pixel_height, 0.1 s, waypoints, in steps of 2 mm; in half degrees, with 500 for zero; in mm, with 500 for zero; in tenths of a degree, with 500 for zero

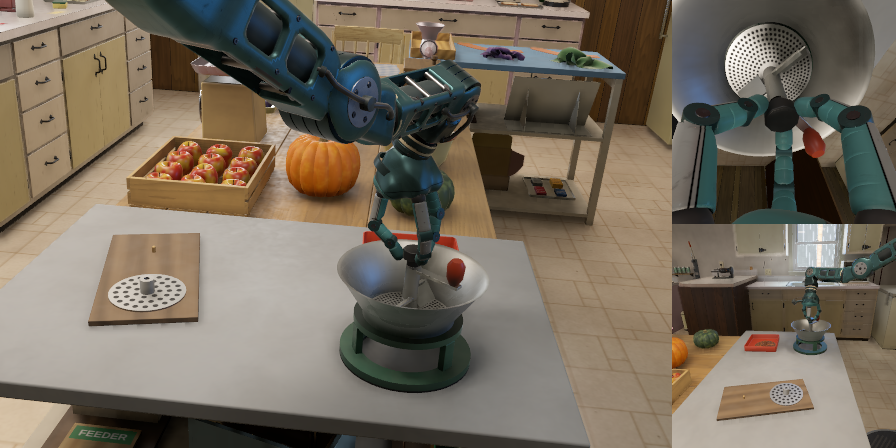R 142 450 957, 19 98 -7, 93 -20 -29, 28, tips 0 -26 152, 17 10 152, -18 10 152. Base. Camera 1430, 2 40 92, 100 -5 0

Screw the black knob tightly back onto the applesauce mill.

R413250490502590501486t500518492i479488487m523485486 B500500500
